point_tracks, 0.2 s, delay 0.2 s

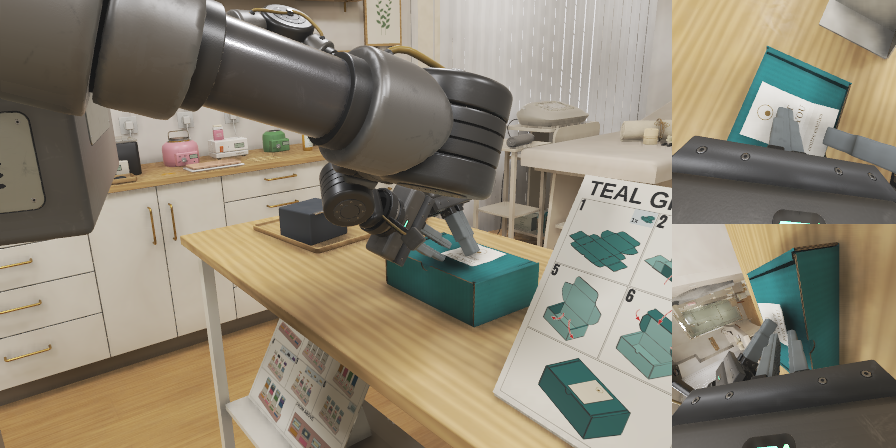R 165 39 858, 73 40 56, -45 89 -6, 12. L 223 39 893, 41 90 -17, -75 23 -63, 0. Base. Camera 1271, -5 -96 -28
0: (388.1, 216.9, 0.790)
1: (442.6, 238.5, 0.858)
2: (433.8, 256.5, 0.857)
10: (437.1, 182.8, 0.913)
11: (465.4, 248.0, 0.886)
12: (472.5, 244.9, 0.899)
base: (0.000, 0.000, 0.000)

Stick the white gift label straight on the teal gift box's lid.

0: (373.4, 205.8, 0.770)
1: (432.0, 226.7, 0.838)
2: (419.5, 251.2, 0.835)
10: (436.7, 185.5, 0.913)
11: (464.2, 251.0, 0.888)
12: (471.3, 248.0, 0.900)
